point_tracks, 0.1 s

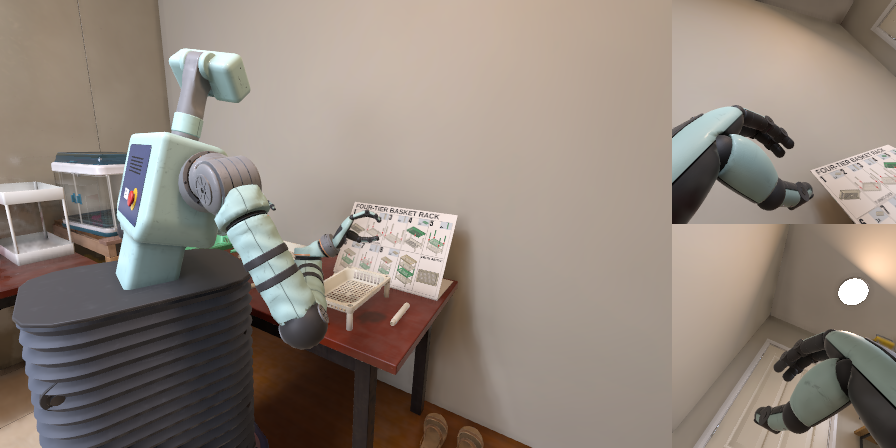R 105 12 859, 99 8 -7, 6 -95 -31, 39, tips 12 13 105, 20 65 105, 5 65 105. L -252 -35 1253, 95 31 3, -31 95 -2, 38, tips 12 -14 104, 20 -64 105, 5 -65 105. Base. Camera 1109, 2 -97 -24
0: (329.8, 223.9, 0.868)
1: (373.9, 238.1, 0.868)
2: (376.0, 217.1, 0.850)
3: (0.012, 0.013, 0.105)
4: (0.020, 0.065, 0.105)
5: (0.005, 0.065, 0.105)
10: (239.7, 204.3, 1.250)
11: (267.3, 221.1, 1.252)
12: (272.0, 206.8, 1.254)
13: (0.012, -0.014, 0.104)
14: (0.020, -0.064, 0.105)
15: (0.005, -0.065, 0.105)
base: (0.000, 0.000, 0.000)

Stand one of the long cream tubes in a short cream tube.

0: (324.6, 221.7, 0.890)
1: (366.2, 240.4, 0.897)
2: (370.3, 214.4, 0.877)
3: (0.012, 0.006, 0.105)
4: (0.020, 0.073, 0.105)
5: (0.005, 0.073, 0.105)
10: (239.7, 204.3, 1.250)
11: (267.3, 221.1, 1.253)
12: (272.0, 206.8, 1.254)
14: (0.021, -0.065, 0.105)
